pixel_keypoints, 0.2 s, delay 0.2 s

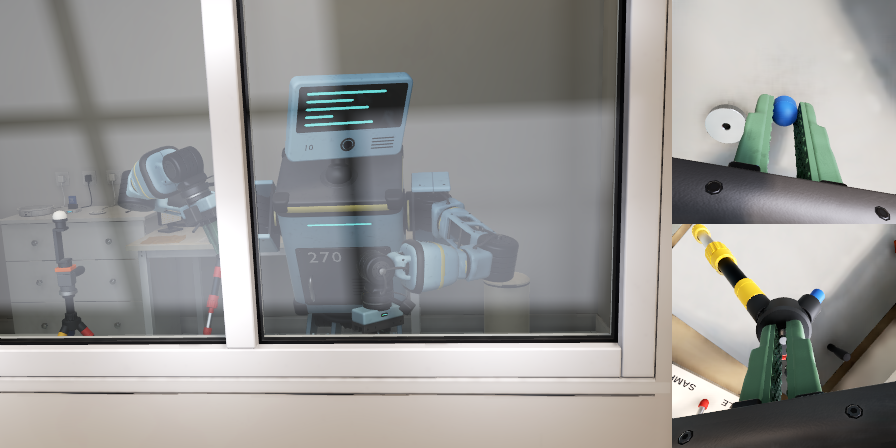R -265 54 1657, 40 91 12, 71 -22 -67, 6. L 97 301 1607, 5 99 15, -82 13 -55, 18. Base. Camera 643, -4 -98 -17

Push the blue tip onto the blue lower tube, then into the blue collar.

R363463500383534499387532501 L576592493574672497581669491 B500500500
